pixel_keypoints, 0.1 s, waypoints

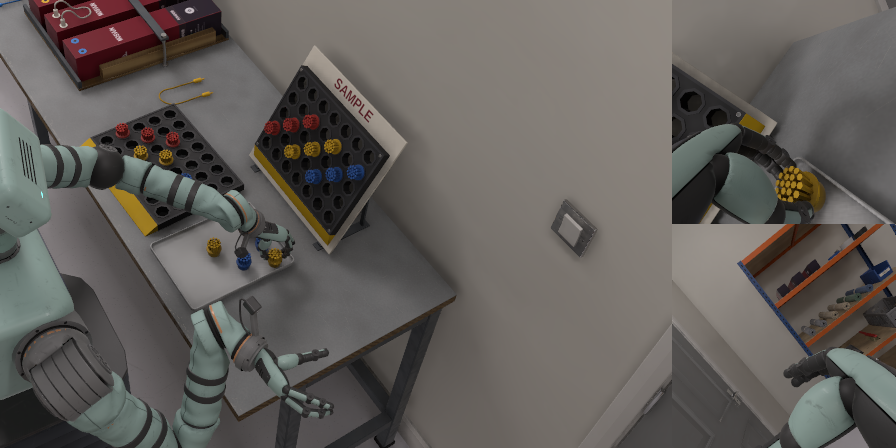R -18 252 1417, 98 6 19, 7 78 -62, 81, tips 13 -10 103, 18 89 104, 3 90 105. L -142 71 2052, -8 61 79, -95 20 -25, 30, tips 13 -18 104, 20 -60 105, 5 -61 105. Base. Camera 2491, 11 -62 -78

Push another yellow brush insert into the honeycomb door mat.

R414728500 L439497500430547501447541500t500496500i500506500m500506500 B500500500
